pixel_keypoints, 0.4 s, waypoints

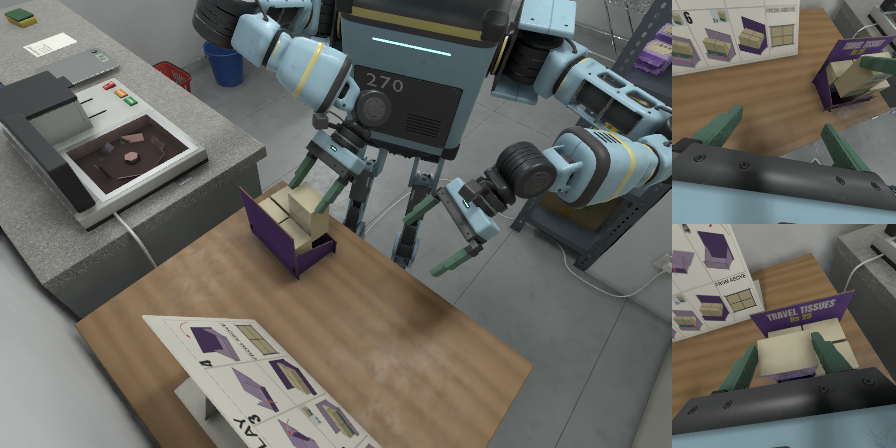R -57 -58 777, -59 79 18, -67 -60 44, 74. L 161 36 704, -69 59 42, -29 -76 58, 110. Base. Camera 1644, 3 -62 -79

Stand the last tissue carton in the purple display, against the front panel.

R505408545485496547459460541 L641468501 B500500500
